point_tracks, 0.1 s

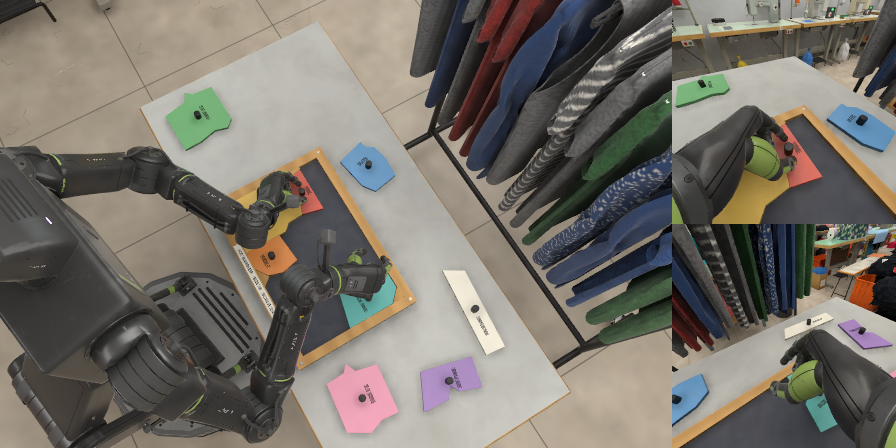R 80 70 1267, 22 -34 92, 94 32 -10, 17, tips 15 24 125, 15 69 126, 7 43 74, -10 40 66, -22 39 60. L -86 -78 1399, 55 6 83, 32 91 -28, 14, tips 15 -26 124, 15 -68 126, 7 -43 70, -10 -42 62, -21 -40 57. Base. Camera 1336, 0 -32 -95
0: (362.7, 279.4, 1.157)
1: (364.1, 252.8, 1.269)
2: (380.5, 258.4, 1.265)
3: (0.015, 0.024, 0.125)
4: (0.015, 0.069, 0.126)
5: (0.007, 0.043, 0.074)
6: (-0.010, 0.040, 0.066)
7: (-0.022, 0.039, 0.060)
10: (265.6, 184.4, 1.300)
11: (300.7, 196.6, 1.395)
12: (296.4, 183.9, 1.404)
13: (0.015, -0.026, 0.124)
14: (0.015, -0.068, 0.126)
15: (0.007, -0.043, 0.070)
16: (-0.010, -0.042, 0.062)
17: (-0.021, -0.040, 0.057)
base: (0.000, 0.000, 0.000)

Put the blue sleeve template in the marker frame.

0: (362.7, 279.4, 1.157)
1: (364.1, 252.7, 1.269)
2: (380.5, 258.4, 1.265)
3: (0.016, 0.024, 0.125)
6: (-0.010, 0.040, 0.065)
7: (-0.021, 0.039, 0.059)
10: (265.6, 184.3, 1.300)
11: (300.7, 196.3, 1.395)
12: (296.6, 184.0, 1.404)
13: (0.015, -0.027, 0.124)
14: (0.015, -0.066, 0.125)
15: (0.006, -0.043, 0.074)
16: (-0.010, -0.042, 0.064)
17: (-0.021, -0.039, 0.059)
